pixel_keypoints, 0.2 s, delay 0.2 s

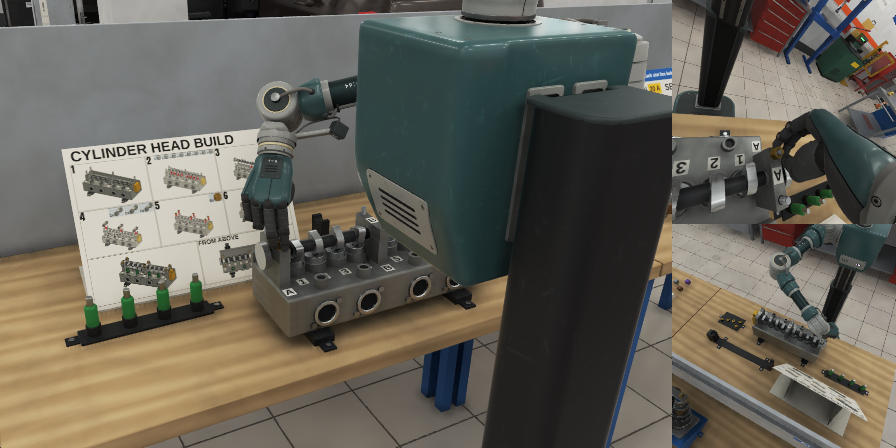R -94 27 1057, -3 91 41, -10 41 -91, 0, tips 6 44 120, 27 57 125, 8 53 124, -9 41 57, -21 41 52. Base. Camera 640, 3 -91 -42

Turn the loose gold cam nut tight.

R446419503448517502442524504t512519492i495485494m497487493r499501499l500500500 B500500500
